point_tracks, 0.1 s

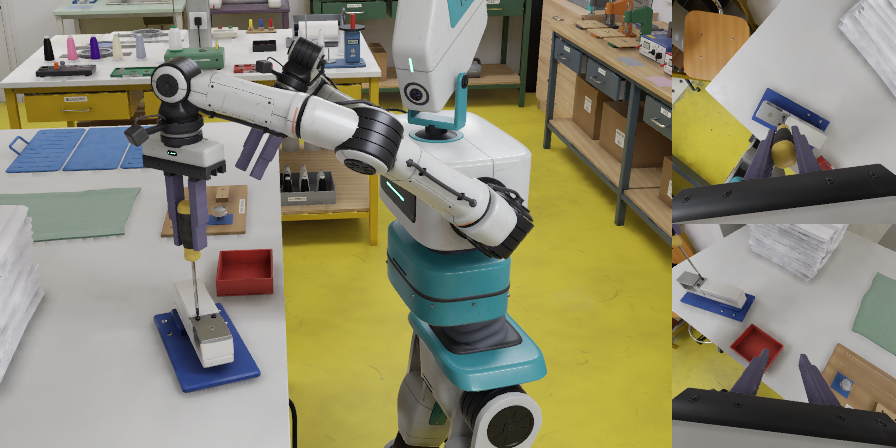R -176 -114 1773, -45 89 6, -53 -32 78, 55. L -233 24 1389, 1 92 39, -85 -20 49, 29. Base. Camera 791, -1 -92 -39
0: (274.8, 114.7, 1.765)
1: (257.3, 172.6, 1.743)
2: (240.5, 162.5, 1.802)
10: (183.4, 167.3, 1.342)
11: (177.7, 235.1, 1.401)
12: (201.2, 241.3, 1.377)
base: (0.000, 0.000, 0.000)

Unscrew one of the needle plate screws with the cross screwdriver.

0: (274.9, 114.8, 1.765)
1: (257.4, 172.7, 1.744)
2: (240.6, 162.6, 1.802)
10: (183.5, 166.5, 1.343)
11: (186.0, 234.1, 1.402)
12: (192.8, 240.6, 1.378)
